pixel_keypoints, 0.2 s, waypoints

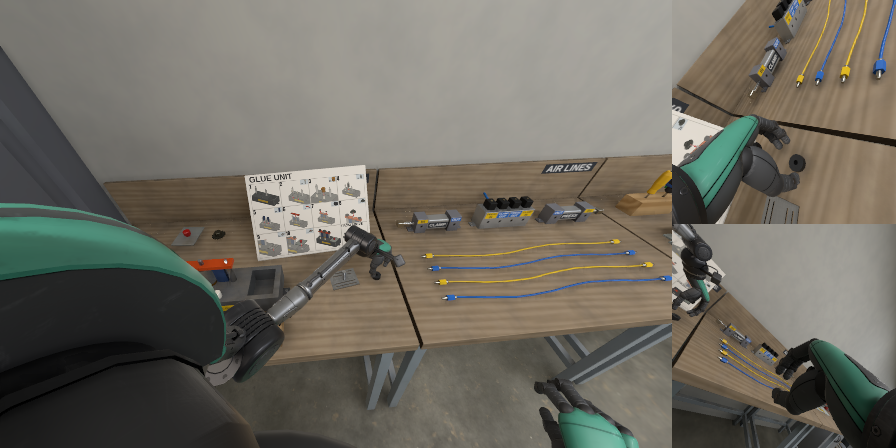R 345 293 400, 31 13 94, 11 -99 10, 19, tips 15 30 124, 24 64 125, 6 64 125, -10 40 66, -22 39 59. L 137 141 790, 0 77 64, -62 50 -60, 45, tips 15 -17 125, 24 -77 126, 6 -77 126, -10 -40 66, -21 -39 60. Base. Head 34 40. Camera 667, 0 -77 -64

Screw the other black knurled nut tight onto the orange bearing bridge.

R759849500708787499709745500r500500500l500500500 L545530517534580512546559519t500500500i500500500r500500499l500500500 B500500500 E500500
